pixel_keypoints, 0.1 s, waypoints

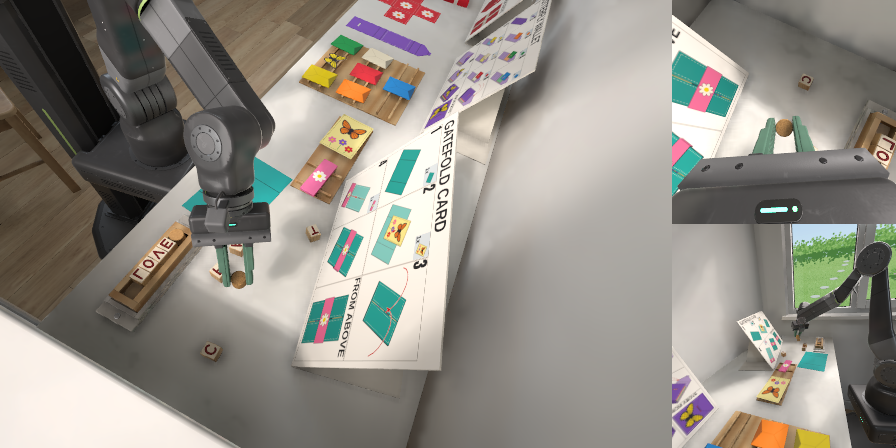R -159 85 547, -4 89 45, -98 6 -20, 24. Base. Camera 622, 15 -51 -85

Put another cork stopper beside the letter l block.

R357474478367579470347575481 B500500500
